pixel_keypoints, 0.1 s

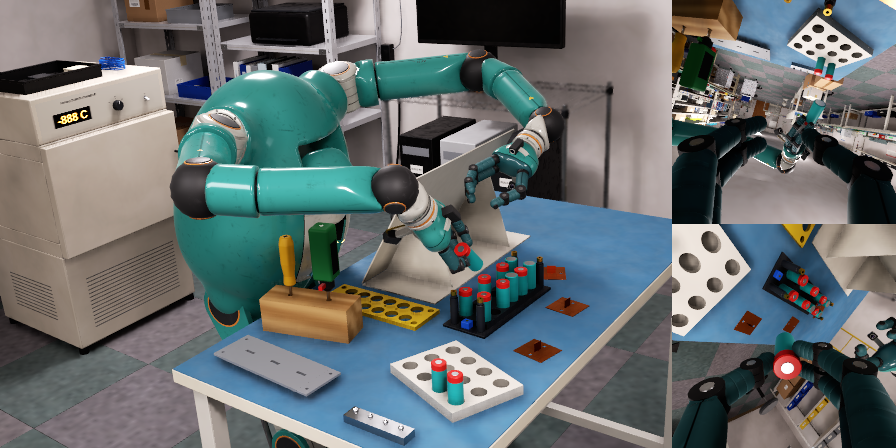R 212 47 1426, 53 42 73, -9 -83 55, 16, tips 0 -16 145, 12 16 146, -12 18 147. L 277 -51 1583, -61 63 -49, 78 36 -52, 33, tips 0 26 145, 12 -25 146, -12 -25 146. Base. Camera 793, -8 -93 -35

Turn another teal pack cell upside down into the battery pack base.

R585492508623530513620514506t500517492i500487495m500485495 L676403500654453493631439492t500500500i500500500m500500500
